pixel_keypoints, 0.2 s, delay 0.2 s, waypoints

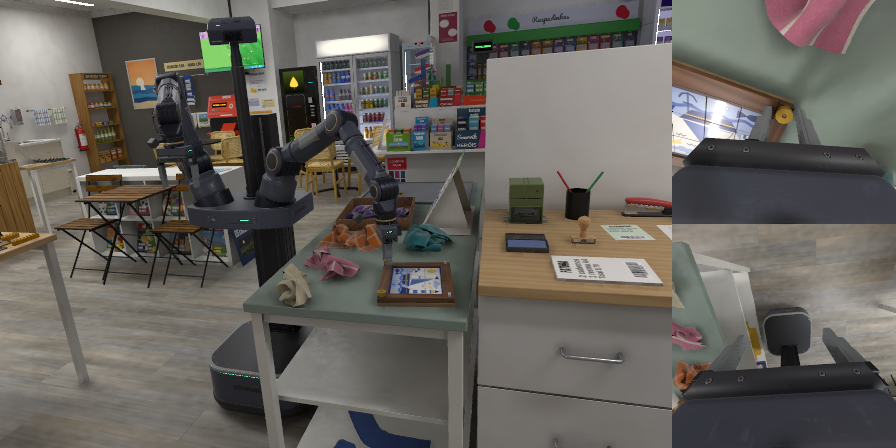R -508 -132 1525, 7 95 29, -95 -2 32, 110. L 161 110 1460, 8 96 29, -10 -28 96, 34. Base. Camera 576, -8 -96 -28

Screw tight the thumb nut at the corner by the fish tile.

R338384500362438500328439500 L548496500542548493558552507 B501500500
